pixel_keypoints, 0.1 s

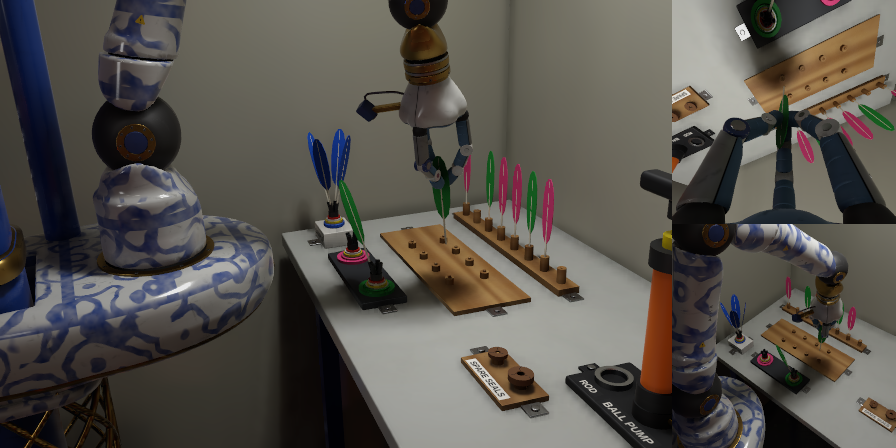R 152 -69 974, 19 84 50, 58 -51 63, 1, tips 0 -9 147, 7 4 147, -6 4 147. Base. Camera 475, -6 -94 -35

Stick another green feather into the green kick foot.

R558320493568439499573430497t500504498i497498498m503496497 B500500500
